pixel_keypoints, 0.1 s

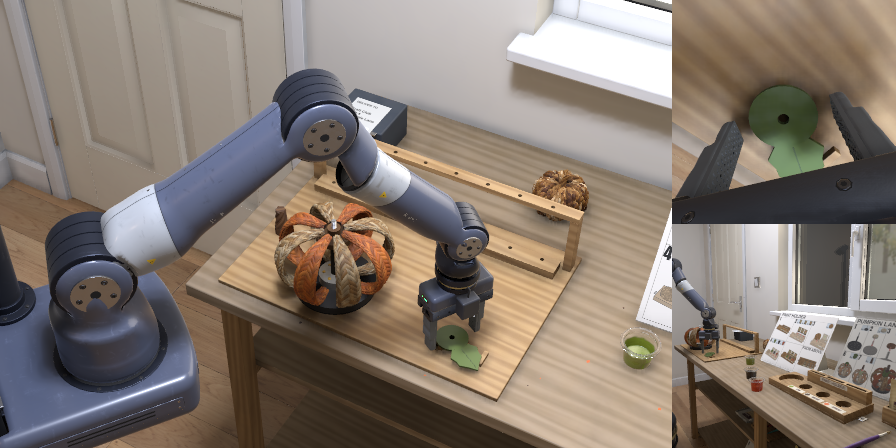R 189 175 1781, 2 73 68, 89 -33 33, 73. Base. Camera 2115, -2 -73 -68

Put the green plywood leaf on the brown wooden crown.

R619586502590679502639647502 B500500500
